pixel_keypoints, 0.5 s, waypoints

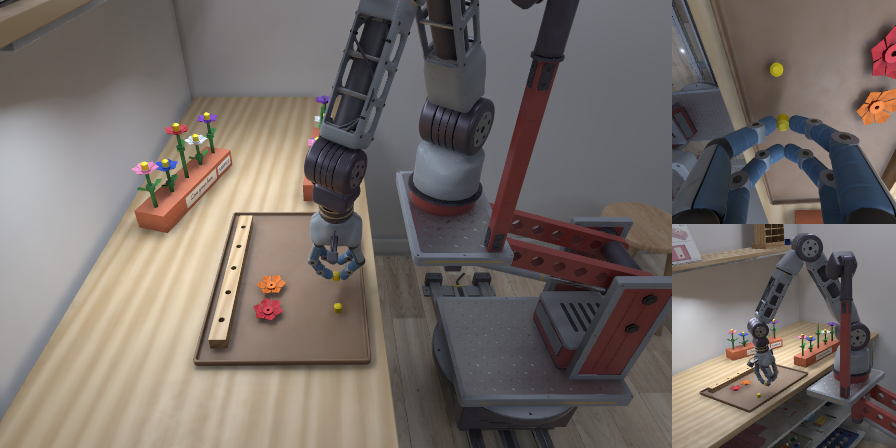R 1 81 890, 0 68 73, -100 -4 4, 12, tips 18 -15 146, 18 13 146, -18 6 147, -18 -7 146. Base. Camera 658, 1 -80 -60

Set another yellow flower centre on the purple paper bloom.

R476375590483444582474443581t500503499i500495498m500496498r500504498 B500500500
